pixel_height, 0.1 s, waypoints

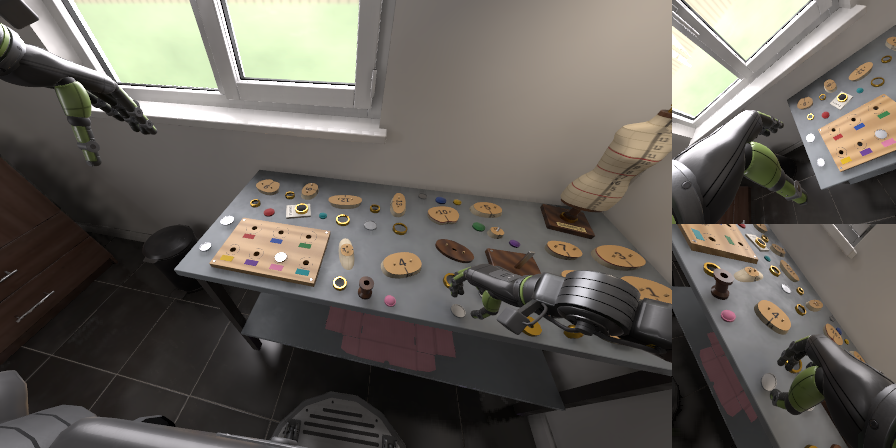R 291 474 232, -1 100 0, -32 0 95, 37, tips 14 21 124, 24 73 125, 6 73 125, -10 40 66, -22 39 59. L -363 169 371, 0 100 0, -13 0 -99, 96, tips 15 12 123, 21 -106 124, 4 -106 125, -13 -107 122, -28 -104 102. Base. Head 7 45. Camera 530, 0 70 71, 100 0 0

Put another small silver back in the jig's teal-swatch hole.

R465301055500500500499t500500500r500500500l500500500 L122140361 B500500500
